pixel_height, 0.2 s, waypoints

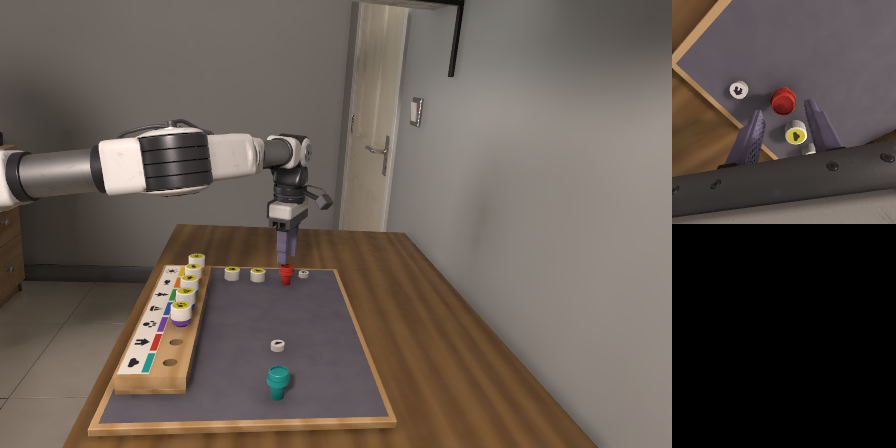R -73 377 1031, 1 100 0, -27 1 -96, 45. Base. Camera 459, 2 28 96, 100 -9 0

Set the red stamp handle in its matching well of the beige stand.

R286256076500500500500 B500500500
